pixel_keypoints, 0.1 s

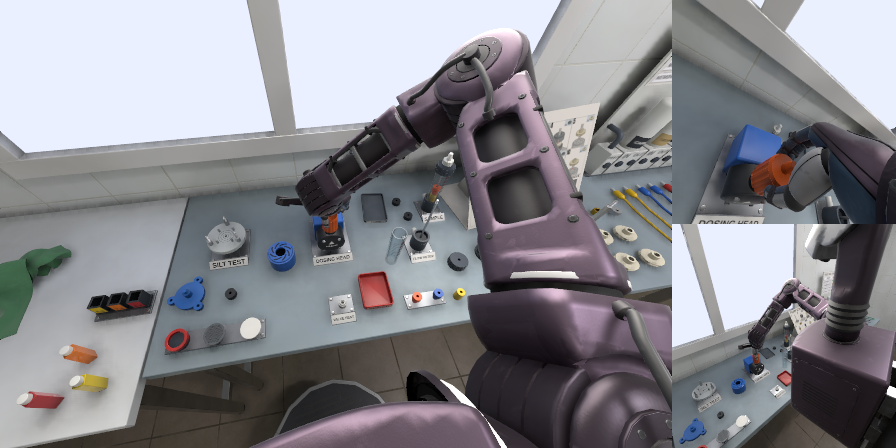R -16 -18 624, 0 62 78, 27 -75 60, 34, tips 13 16 104, 20 62 105, 5 63 105, -8 33 52, -17 33 46. Base. Head -18 52. Camera 620, 0 -61 -79

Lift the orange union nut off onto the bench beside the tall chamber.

R492433500495496507492479493t500516497i499491499m500491498r500500498l500500499 B500500500 E500500
